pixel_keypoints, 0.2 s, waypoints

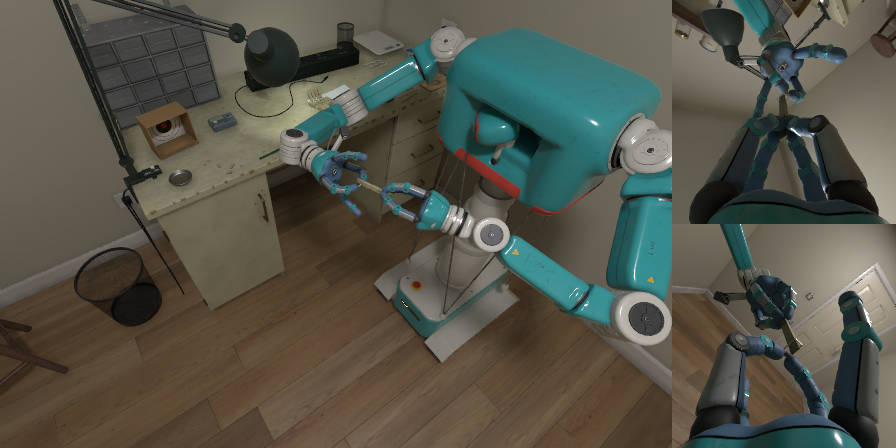R 51 -80 766, 72 51 -47, -69 50 -52, 6, tips 0 -9 111, 76 0 122, 0 10 111, -75 0 122. L 106 -63 738, -90 -39 16, -13 63 77, 4, tips 0 8 123, 5 0 122, 0 -9 123, -5 0 123. Camera 1540, 1 -64 -77

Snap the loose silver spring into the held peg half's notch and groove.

R486410499528442496522448501t500505497i500500500m500493496r500500500 L604487500548457497551449503t498477483i470495473m497537466r535496466
